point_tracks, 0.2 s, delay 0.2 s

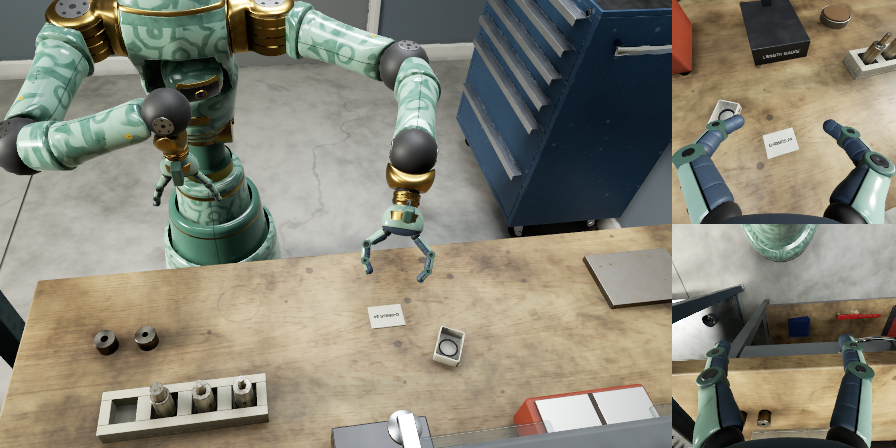R -243 -41 859, -4 67 74, 99 -8 13, 83, tips 0 -50 96, 0 49 97. L 80 71 716, -16 99 -6, -98 -15 9, 60, tips 0 36 90, 0 -35 91. Camera 1585, 4 -67 -74
0: (172.9, 140.8, 0.770)
1: (154.1, 200.5, 0.852)
2: (218.6, 195.8, 0.866)
3: (0.000, -0.050, 0.096)
4: (0.000, 0.049, 0.097)
10: (406.8, 188.7, 0.723)
11: (364.8, 270.1, 0.719)
12: (422.7, 279.6, 0.712)
13: (0.000, 0.036, 0.090)
14: (0.000, -0.035, 0.091)

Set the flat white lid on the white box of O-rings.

0: (178.9, 164.6, 0.804)
1: (160.2, 219.7, 0.887)
2: (222.1, 214.9, 0.900)
10: (402.4, 212.5, 0.758)
11: (362.1, 290.3, 0.754)
12: (417.5, 299.5, 0.747)
